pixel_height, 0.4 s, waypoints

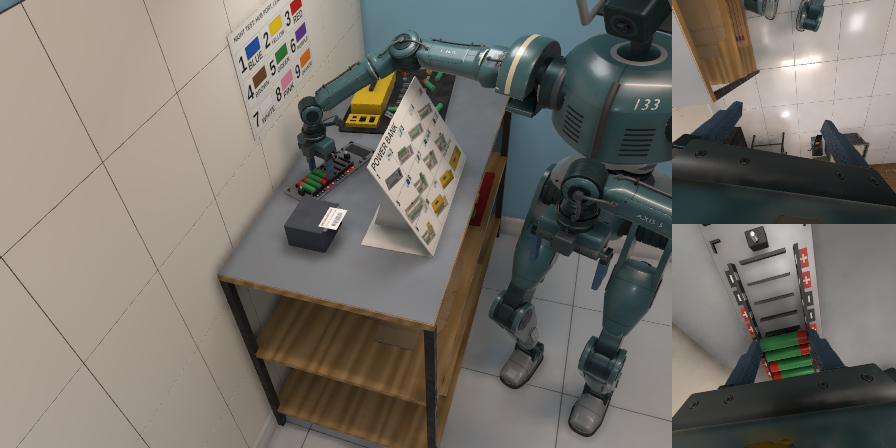R -172 1008 1325, 0 100 0, 74 0 -68, 64. L 327 821 706, 0 100 0, 75 0 -66, 110. Base. Camera 1044, -9 68 73, 99 13 0

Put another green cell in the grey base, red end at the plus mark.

R321171033500500500514 B500500500
